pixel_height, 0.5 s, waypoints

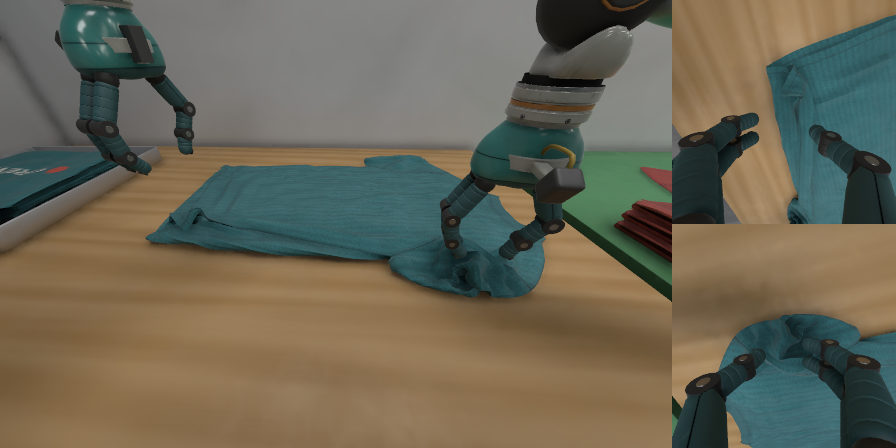R 186 194 231, 1 100 1, -98 1 22, 40, tips 0 -29 146, 12 28 147, -12 28 147. L -238 106 323, -1 100 1, 37 0 93, 55, tips 0 36 145, 12 -35 147, -12 -36 146. Base. Head -14 35. Camera 260, 0 57 82, 100 0 0

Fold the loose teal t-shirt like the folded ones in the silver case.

R498222104500564500499t500500500i500500500m500500500 L160151153500500500501t500500500i500500500m500500500
